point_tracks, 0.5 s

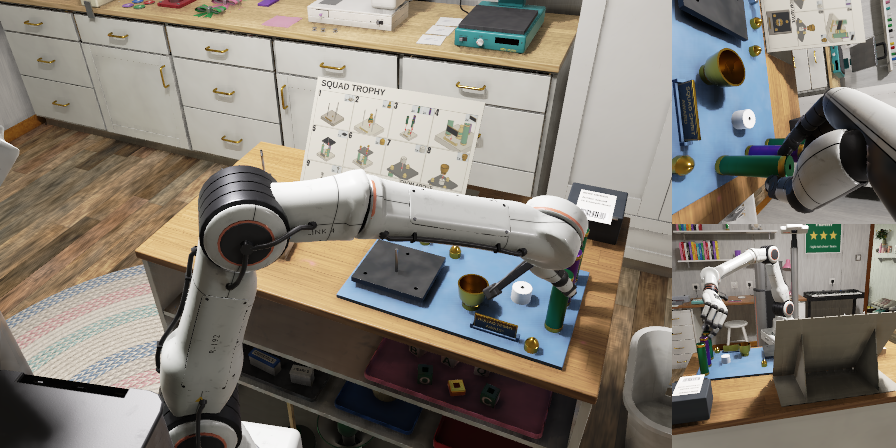R 398 97 1080, 59 59 56, -18 -58 80, 13, tips 21 43 177, 22 92 178, 9 62 105, -14 57 93, -30 56 84. Base. Camera 1650, -5 -80 -59
0: (532.6, 239.3, 1.013)
1: (564.7, 284.2, 1.067)
2: (555.9, 272.1, 1.093)
3: (0.021, 0.043, 0.177)
4: (0.022, 0.092, 0.178)
5: (0.009, 0.062, 0.105)
6: (-0.014, 0.057, 0.093)
7: (-0.030, 0.056, 0.084)
base: (0.000, 0.000, 0.000)

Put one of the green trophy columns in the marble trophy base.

0: (529.9, 220.4, 0.998)
1: (560.5, 264.1, 1.058)
2: (554.9, 256.9, 1.074)
3: (0.024, 0.067, 0.168)
4: (0.026, 0.067, 0.170)
5: (0.009, 0.062, 0.098)
6: (-0.014, 0.057, 0.088)
7: (-0.029, 0.057, 0.079)
